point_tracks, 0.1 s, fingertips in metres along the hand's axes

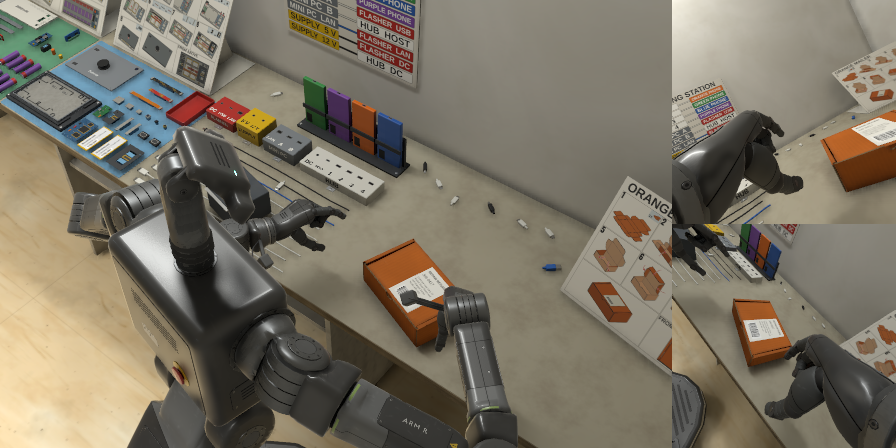R 209 200 1653, -13 64 75, 26 -71 65, 51, tips 15 2 125, 15 92 125, 6 44 74, -10 41 66, -21 39 60. L -13 15 1870, 72 30 62, -54 81 24, 47, tips 15 -4 125, 15 -89 126, 6 -44 74, -10 -40 66, -22 -39 59. Base. Camera 2299, -3 -68 -73
0: (457.1, 290.0, 1.563)
1: (439.1, 340.5, 1.630)
2: (445.6, 311.8, 1.676)
3 thumb: (0.015, 0.002, 0.125)
4 index: (0.015, 0.092, 0.125)
5 middle: (0.006, 0.044, 0.074)
6 ring: (-0.010, 0.041, 0.066)
7 little: (-0.021, 0.039, 0.060)
10: (287.9, 213.4, 1.795)
11: (321.1, 242.3, 1.878)
12: (337.5, 217.6, 1.862)
13 thumb: (0.015, -0.004, 0.125)
14 index: (0.015, -0.089, 0.126)
15 middle: (0.006, -0.044, 0.074)
16 ring: (-0.010, -0.040, 0.066)
17 little: (-0.022, -0.039, 0.059)
base: (0.000, 0.000, 0.000)

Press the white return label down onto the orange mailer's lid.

done
